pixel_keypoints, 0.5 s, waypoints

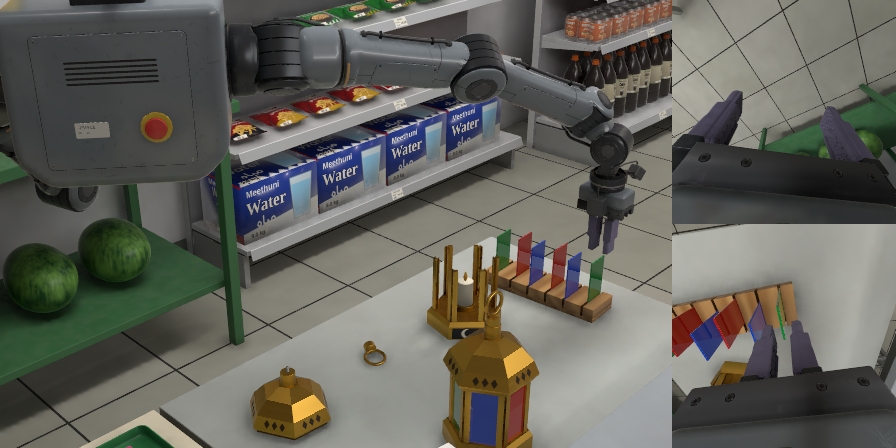R 523 40 1848, 3 90 43, 73 27 -62, 20. L -359 -110 2105, 3 90 43, -100 5 -5, 94. Base. Camera 998, -3 -90 -43

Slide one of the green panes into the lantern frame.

R764475512749553511767562512 L335350500 B500500500
